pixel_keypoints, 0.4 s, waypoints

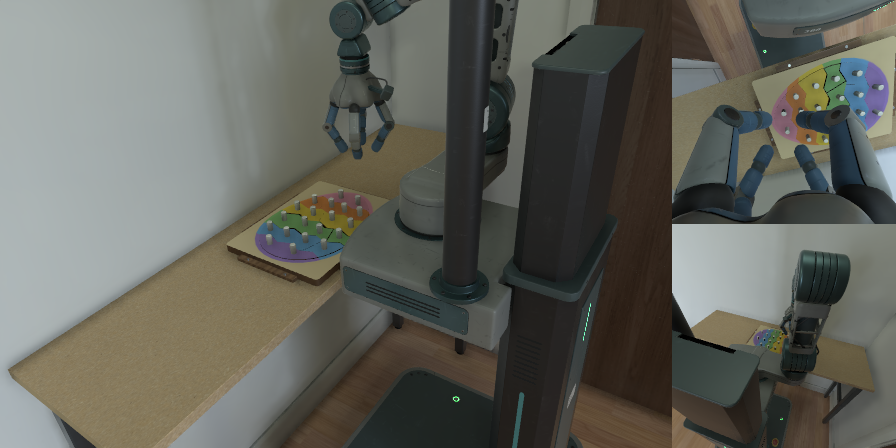R 50 -170 1193, 8 85 52, -99 -1 16, 50, tips 0 -34 157, 35 0 158, 0 34 158, -34 0 157. Base. Camera 1454, -8 -85 -52

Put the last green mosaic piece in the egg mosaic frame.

R526283523543363522514363522t500500500i500500500m500500500r500500500 B500500500
